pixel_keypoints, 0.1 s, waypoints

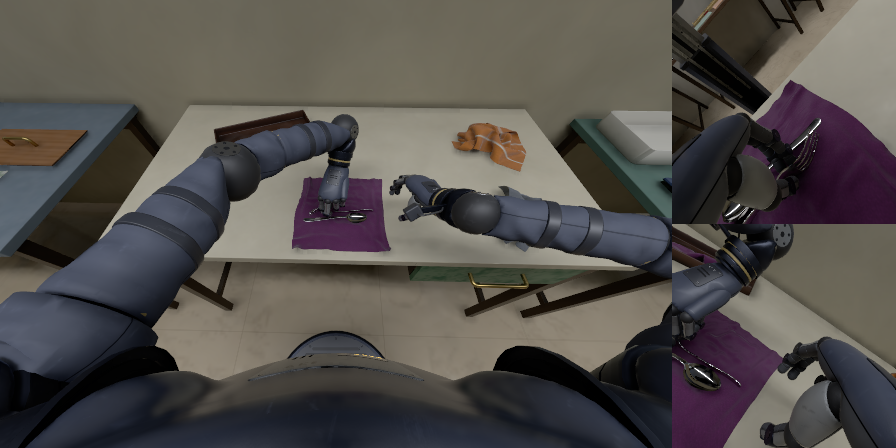R 166 -53 590, -21 33 92, -15 -94 30, 59, tips 15 10 124, 23 84 125, 6 84 125, -10 40 66, -21 39 60. L -22 -48 671, 0 54 84, 27 -81 52, 9, tips 15 -35 124, 24 -59 125, 6 -59 125, -10 -41 57, -22 -41 51. Base. Head 0 57. Camera 1401, 0 -54 -84

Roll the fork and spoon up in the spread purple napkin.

R588435500565492498558447502t500500500i500500500m500500500r500500500l500500500 L490433500494467504490481497t500502500i500497500m500498500r500501502l501501505 E502499
